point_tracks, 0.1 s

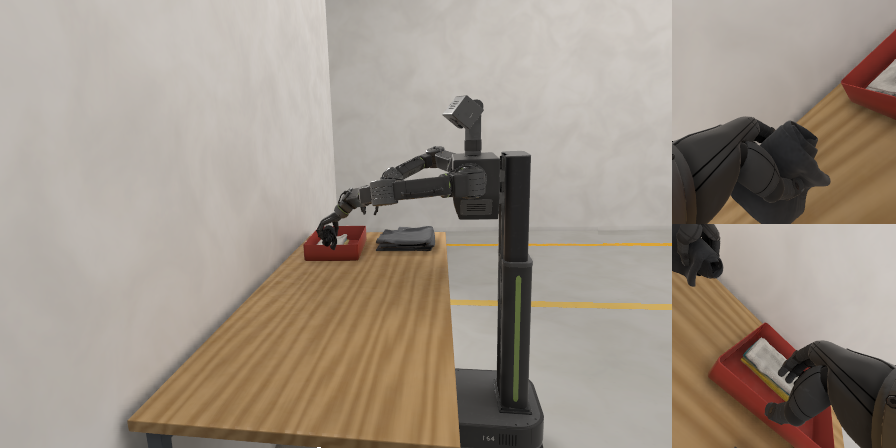R 159 -54 2310, -5 97 24, -99 -8 13, 36, tips 12 15 104, 18 64 105, 3 63 105, -11 64 102, -23 66 92. L -33 55 2066, -4 97 24, 98 9 -18, 34, tips 13 -15 104, 18 -60 105, 4 -63 105, -11 -57 102, -23 -58 91. Base. Camera 676, -6 -97 -22
0: (370.4, 186.4, 2.282)
1: (374.7, 212.0, 2.307)
2: (362.9, 211.1, 2.314)
3: (0.012, 0.015, 0.104)
4: (0.018, 0.064, 0.105)
5: (0.003, 0.063, 0.105)
6: (-0.011, 0.064, 0.102)
7: (-0.023, 0.066, 0.092)
10: (328.4, 208.2, 2.037)
11: (333.5, 236.5, 2.061)
12: (321.1, 235.3, 2.071)
13: (0.013, -0.015, 0.104)
14: (0.018, -0.060, 0.105)
15: (0.004, -0.063, 0.105)
16: (-0.011, -0.057, 0.102)
17: (-0.023, -0.058, 0.091)
base: (0.000, 0.000, 0.000)

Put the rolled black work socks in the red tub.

0: (370.3, 186.5, 2.281)
1: (374.5, 212.1, 2.306)
2: (362.8, 211.2, 2.313)
4: (0.018, 0.063, 0.105)
10: (328.3, 208.3, 2.037)
11: (333.2, 236.6, 2.061)
12: (321.1, 235.4, 2.071)
13: (0.013, -0.016, 0.104)
14: (0.018, -0.059, 0.105)
base: (0.006, -0.057, 0.000)
